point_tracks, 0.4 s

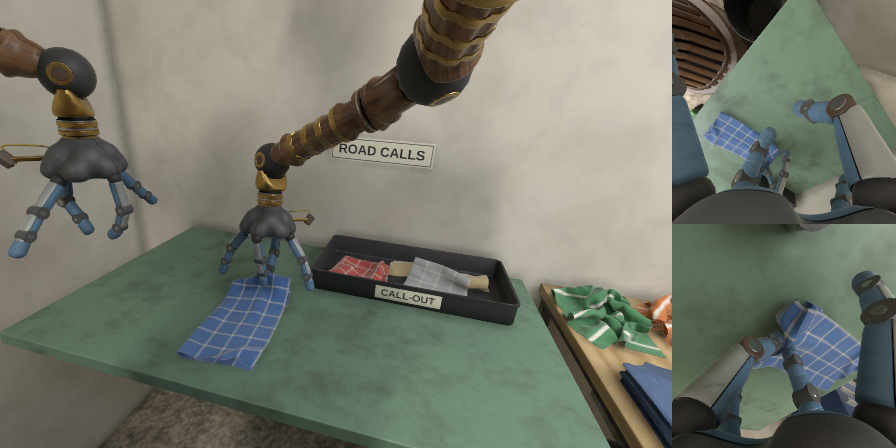R -175 130 826, -10 98 19, -24 16 -96, 0, tips 0 -12 183, 115 0 177, 0 8 183, -116 0 177. L -472 9 668, -6 93 36, -97 -13 19, 40, tips 0 30 179, 146 0 158, 0 -29 179, -146 0 157. Base. Camera 485, 6 -93 -36
0: (267.2, 228.2, 0.803)
1: (266.0, 274.2, 0.835)
2: (262.4, 276.7, 0.816)
3: (0.000, -0.012, 0.183)
4: (0.115, 0.000, 0.177)
5: (0.000, 0.008, 0.183)
6: (-0.116, 0.000, 0.177)
10: (86.4, 168.0, 0.625)
11: (86.8, 225.3, 0.674)
12: (111.8, 229.4, 0.663)
13: (0.000, 0.030, 0.179)
14: (0.146, 0.000, 0.158)
15: (0.000, -0.029, 0.179)
16: (-0.146, 0.000, 0.157)
base: (0.000, 0.000, 0.000)

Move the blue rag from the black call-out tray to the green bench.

0: (262.0, 233.4, 0.780)
1: (265.4, 275.3, 0.836)
2: (261.8, 279.4, 0.818)
3: (0.000, 0.007, 0.171)
5: (0.000, -0.016, 0.170)
10: (86.3, 168.0, 0.625)
11: (86.7, 225.3, 0.674)
12: (111.7, 229.4, 0.663)
13: (0.000, 0.029, 0.179)
14: (0.146, 0.000, 0.157)
